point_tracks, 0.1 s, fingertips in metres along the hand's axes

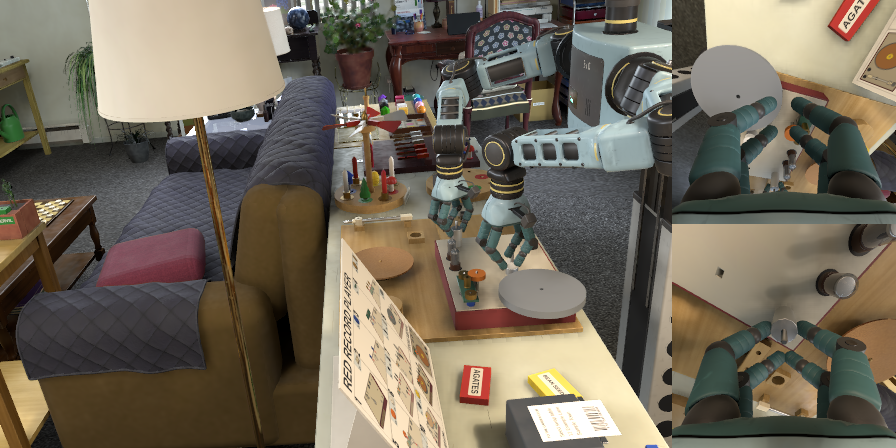R 278 7 1519, 10 91 41, -83 30 -48, 22, tips 18 -19 131, 19 19 131, -19 8 128, -19 -6 128. L 327 64 1211, 10 90 43, -96 20 -18, 14, tips 18 15 131, 19 -15 131, -19 -15 131, -19 14 131. Base. Camera 772, -10 -90 -42
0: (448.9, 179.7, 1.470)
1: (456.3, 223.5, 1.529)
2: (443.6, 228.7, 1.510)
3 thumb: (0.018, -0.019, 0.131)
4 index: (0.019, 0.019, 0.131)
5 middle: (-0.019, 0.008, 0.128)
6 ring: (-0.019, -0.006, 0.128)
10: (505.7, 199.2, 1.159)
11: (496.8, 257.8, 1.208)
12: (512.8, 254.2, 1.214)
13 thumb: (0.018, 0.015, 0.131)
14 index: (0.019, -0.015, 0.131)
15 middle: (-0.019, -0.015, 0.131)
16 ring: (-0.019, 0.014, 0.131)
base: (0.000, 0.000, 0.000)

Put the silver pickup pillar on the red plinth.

0: (453.7, 179.1, 1.472)
1: (460.1, 225.0, 1.520)
2: (449.0, 225.7, 1.523)
3 thumb: (0.018, -0.012, 0.129)
4 index: (0.019, 0.010, 0.128)
6 ring: (-0.019, -0.007, 0.128)
10: (505.8, 199.2, 1.159)
11: (496.9, 257.8, 1.208)
12: (512.9, 254.1, 1.214)
14 index: (0.019, -0.015, 0.130)
15 middle: (-0.019, -0.014, 0.131)
